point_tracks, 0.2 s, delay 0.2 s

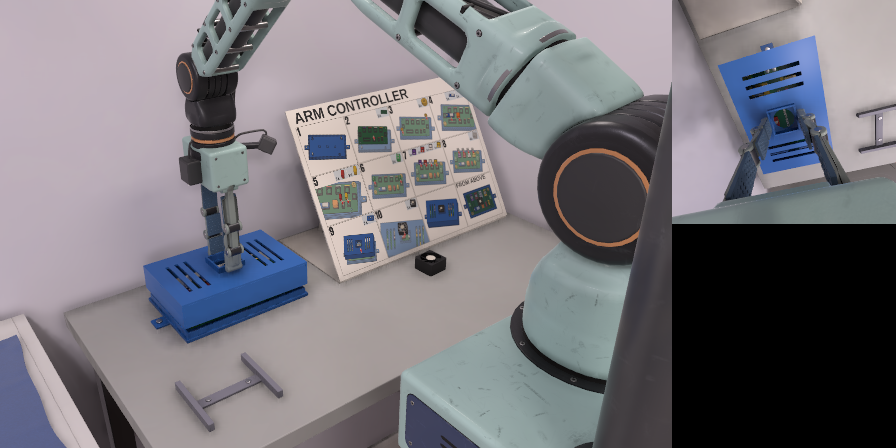R -177 42 1053, 1 89 45, 59 36 -72, 46. Base. Camera 598, -1 -89 -45
0: (216.2, 179.2, 1.000)
1: (213.4, 241.5, 1.077)
2: (232.9, 257.5, 1.030)
base: (0.000, 0.000, 0.000)

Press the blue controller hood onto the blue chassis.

0: (216.7, 182.3, 1.008)
1: (215.7, 246.0, 1.080)
2: (232.4, 259.1, 1.039)
